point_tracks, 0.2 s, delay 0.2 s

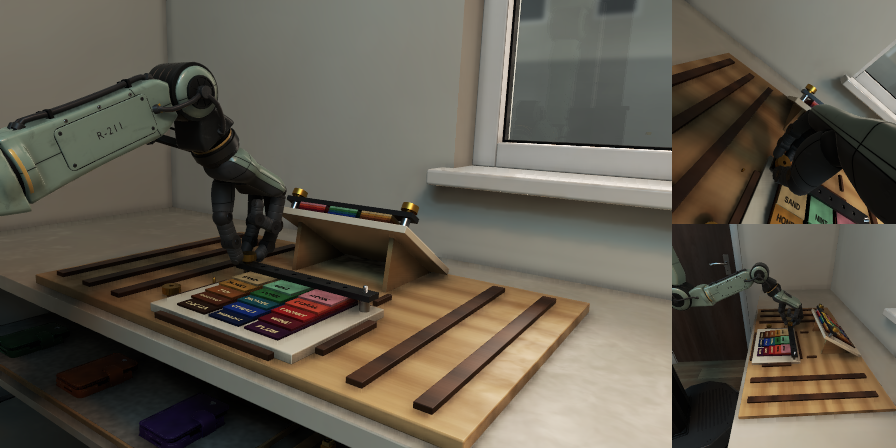R -138 39 842, -3 98 21, 62 -14 77, 14, tips 17 38 148, 31 67 149, 7 74 151, -14 51 67. Camera 277, 3 -98 -20
0: (244.0, 170.3, 0.817)
1: (236.1, 250.8, 0.829)
2: (252.5, 246.8, 0.855)
3: (0.017, 0.038, 0.148)
4: (0.031, 0.067, 0.149)
5: (0.007, 0.074, 0.151)
6: (-0.014, 0.051, 0.067)

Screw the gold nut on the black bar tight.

0: (244.8, 170.4, 0.817)
1: (239.5, 249.8, 0.835)
2: (251.2, 248.1, 0.847)
3: (0.024, 0.070, 0.135)
4: (0.027, 0.052, 0.143)
5: (0.007, 0.053, 0.141)
